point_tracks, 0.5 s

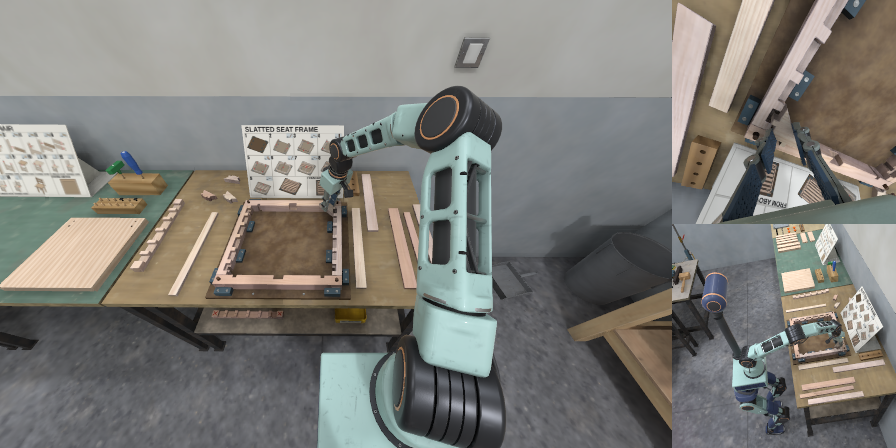R -27 -79 883, -18 49 85, -71 53 -46, 30. Base. Head 0 49. Camera 688, 0 -66 -75
0: (333.4, 183.4, 0.781)
1: (332.6, 200.0, 0.894)
2: (323.4, 206.2, 0.871)
base: (0.000, 0.000, 0.000)
head: (-0.001, 0.851)

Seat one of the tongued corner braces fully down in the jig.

0: (333.4, 184.6, 0.786)
1: (331.8, 201.4, 0.897)
2: (324.2, 206.5, 0.878)
head: (-0.001, 0.849)
